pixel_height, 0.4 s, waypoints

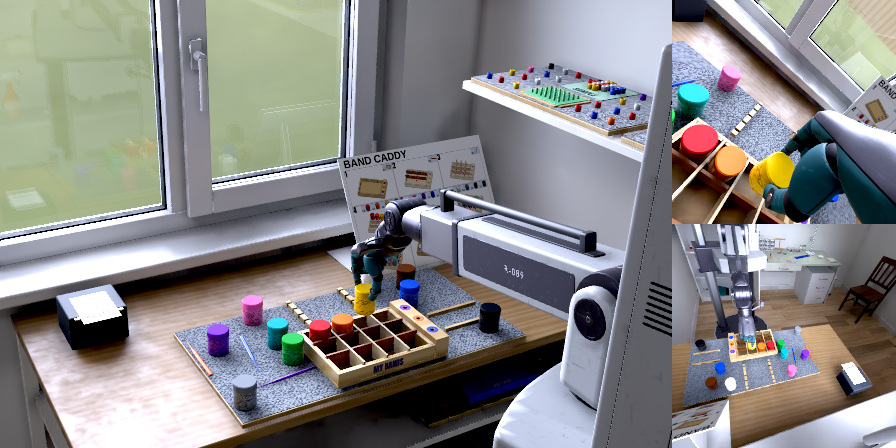R 81 871 1600, 0 100 0, -50 0 87, 18, tips 16 19 121, 16 72 123, 7 32 70, -8 28 65, -17 31 57. Base. Camera 1000, 1 41 91, 100 -3 0

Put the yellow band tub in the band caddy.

R364296109500499501486t501514497i501486498m500501500r499501498l501499502 B500500500
